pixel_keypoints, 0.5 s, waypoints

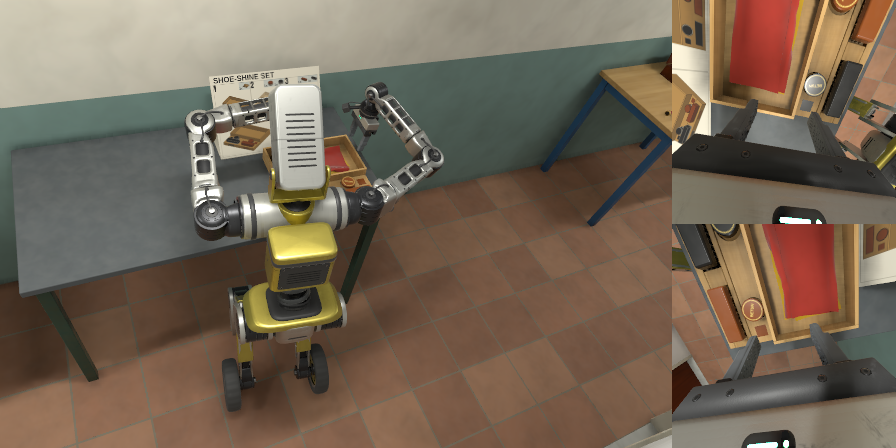R 73 -304 1768, -30 64 71, -39 -76 53, 70. L -146 -252 1677, -5 58 82, 40 76 -52, 70. Base. Camera 1337, 17 -61 -77

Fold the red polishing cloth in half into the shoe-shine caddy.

done
